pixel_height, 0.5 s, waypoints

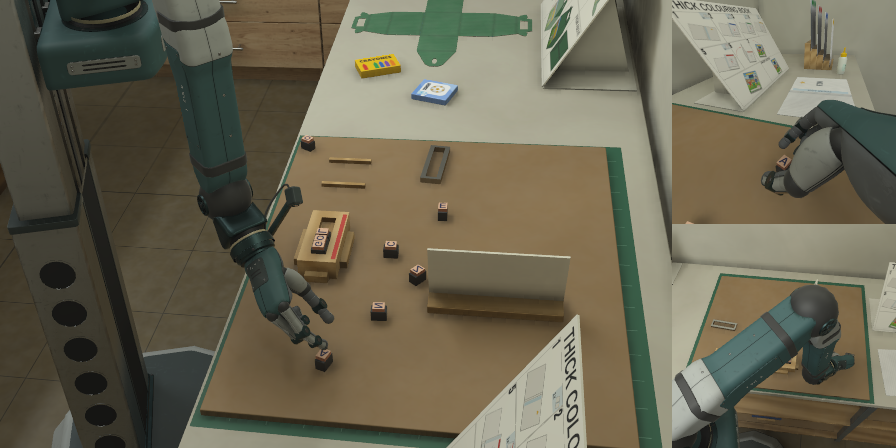R -72 894 961, 68 73 -12, -16 -1 -99, 23, tips 15 21 124, 16 73 125, 6 44 74. Base. Camera 960, -4 59 80, 100 6 0

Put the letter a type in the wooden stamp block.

R319346047502503500499t500500500i500500500m500500500
